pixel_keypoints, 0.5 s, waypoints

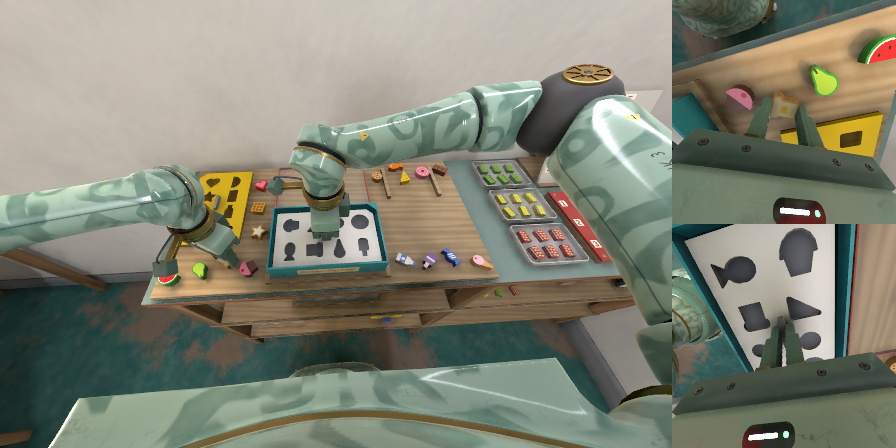R -21 19 489, -1 55 84, -7 -84 54, 7. L -246 74 498, 0 56 83, -91 -34 23, 33. Base. Camera 488, 0 -56 -83

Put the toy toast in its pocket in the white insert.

R487463513490519514489508507 L362504501381543499398554502 B500500500
